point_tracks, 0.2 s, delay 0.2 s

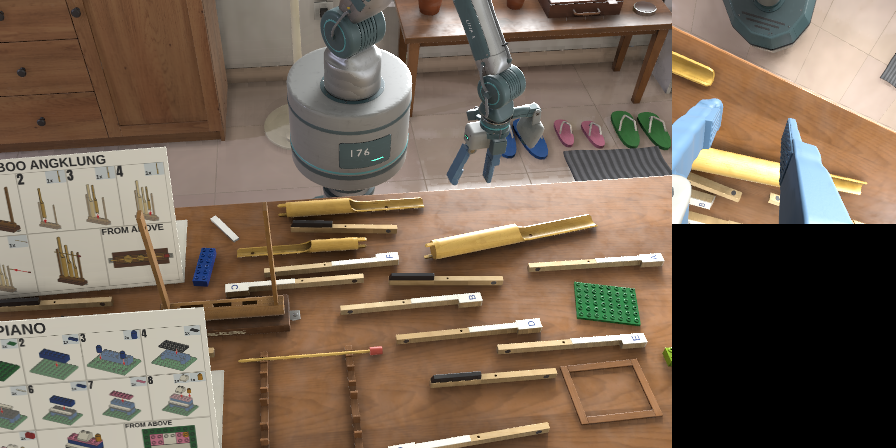R 348 -114 1656, 1 70 72, 98 -16 14, 71. Base. Camera 1959, -1 -69 -73
0: (491.5, 133.9, 1.570)
1: (465.4, 177.3, 1.650)
2: (502.4, 171.4, 1.662)
base: (0.000, 0.000, 0.000)

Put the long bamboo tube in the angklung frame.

0: (518.7, 149.4, 1.535)
1: (491.9, 190.8, 1.616)
2: (522.4, 195.9, 1.607)
